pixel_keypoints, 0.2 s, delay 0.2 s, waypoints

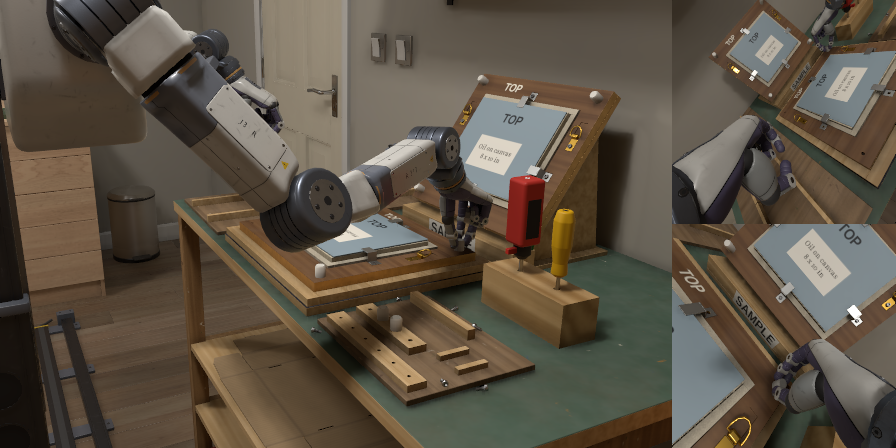R 228 29 1307, 3 95 31, 69 -25 68, 7, tips 16 34 124, 23 55 125, 7 58 125, -10 43 57, -22 41 52. L -164 -183 1536, 0 95 30, -100 0 -1, 5, tips 18 -33 106, 18 -61 108, 6 -43 74, -10 -40 66, -21 -39 60. Base. Camera 493, 0 -95 -30

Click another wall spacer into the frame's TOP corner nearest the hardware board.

R622441504618536505623532502t506545473i495478489m498475484r500500500l501501499 L422291500417374500431374500t500500500i500500500m500499500r500500500l500500500 B500500500
